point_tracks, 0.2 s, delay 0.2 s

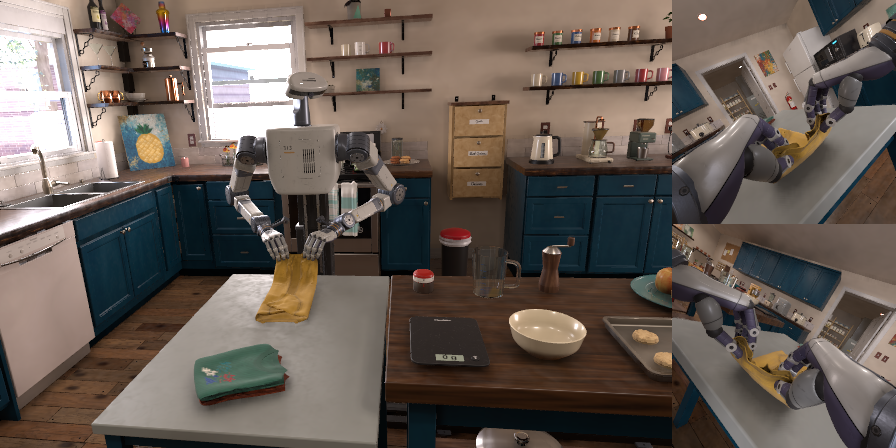R -200 129 1791, 41 88 -24, 23 -35 -91, 1, tips 16 41 122, 22 57 125, 5 57 125, -13 52 122, -28 54 110. L -108 127 1787, -43 89 -13, 44 34 83, 0, tips 17 -43 123, 21 -59 126, 3 -55 125, -12 -50 122, -27 -52 109. Base. Camera 1481, -4 -96 -27
0: (272.5, 228.9, 1.819)
1: (283.7, 256.6, 1.800)
2: (284.4, 255.1, 1.781)
3: (0.016, 0.041, 0.122)
4: (0.022, 0.057, 0.125)
5: (0.005, 0.057, 0.125)
6: (-0.013, 0.052, 0.122)
7: (-0.028, 0.054, 0.110)
10: (320.8, 228.0, 1.804)
11: (308.7, 256.1, 1.796)
12: (306.1, 254.6, 1.779)
13: (0.017, -0.043, 0.123)
14: (0.021, -0.059, 0.126)
15: (0.003, -0.055, 0.125)
16: (-0.012, -0.050, 0.122)
17: (-0.027, -0.052, 0.109)
base: (0.000, 0.000, 0.000)

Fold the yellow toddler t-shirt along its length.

0: (270.5, 222.0, 1.779)
1: (281.7, 250.6, 1.764)
2: (282.4, 249.2, 1.745)
3: (0.022, 0.078, 0.100)
4: (0.019, 0.033, 0.114)
5: (0.005, 0.045, 0.120)
6: (-0.013, 0.051, 0.122)
7: (-0.028, 0.053, 0.110)
10: (319.0, 221.1, 1.764)
11: (307.3, 250.0, 1.759)
12: (304.8, 248.7, 1.742)
13: (0.022, -0.080, 0.100)
14: (0.019, -0.032, 0.114)
15: (0.004, -0.044, 0.119)
